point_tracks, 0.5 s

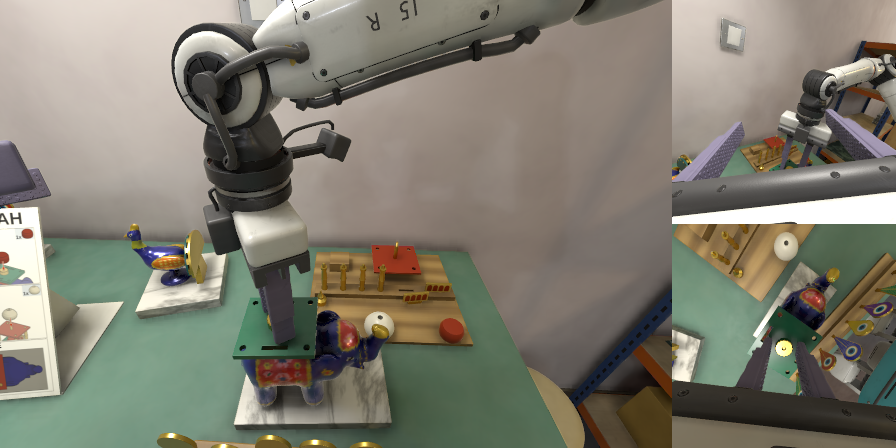R -71 110 346, 0 83 56, 45 50 -74, 38. L -216 -30 191, 71 -34 62, 67 5 -74, 128. Base. Camera 463, 0 -83 -56
0: (262.2, 234.7, 0.278)
1: (269.6, 297.8, 0.367)
2: (284.1, 333.3, 0.325)
10: (-402.1, 250.3, 0.117)
11: (-12.0, 168.3, 0.137)
12: (26.0, 184.6, 0.246)
base: (0.000, 0.000, 0.000)

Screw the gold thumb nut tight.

0: (262.4, 234.0, 0.277)
1: (256.7, 306.3, 0.354)
2: (297.3, 322.5, 0.335)
10: (-402.3, 250.3, 0.117)
11: (-11.9, 168.3, 0.137)
12: (26.0, 184.6, 0.246)
